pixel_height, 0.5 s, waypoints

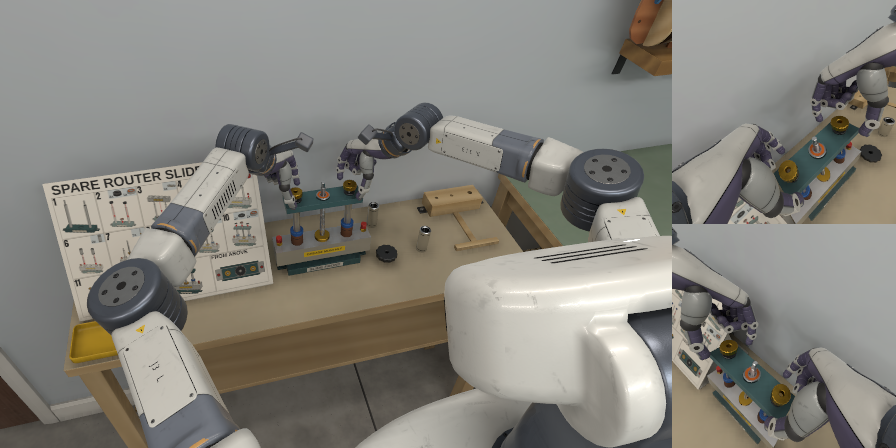R 54 661 808, -25 96 -16, -53 0 85, 40, tips 15 9 124, 15 85 125, 6 43 74, -10 40 66, -21 39 60. L -65 661 778, 29 96 -1, -4 0 -100, 40, tips 15 -9 124, 15 -85 126, 6 -44 74, -10 -40 66, -21 -39 60. Base. Camera 890, 2 70 72, 100 -4 0

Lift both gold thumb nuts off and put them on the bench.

R349183229500500500472t500518500i500477500m500500500r500500500l500500500 L293190229500500500472t500481500i501523500m500500500r500500500l500500500 B500500500
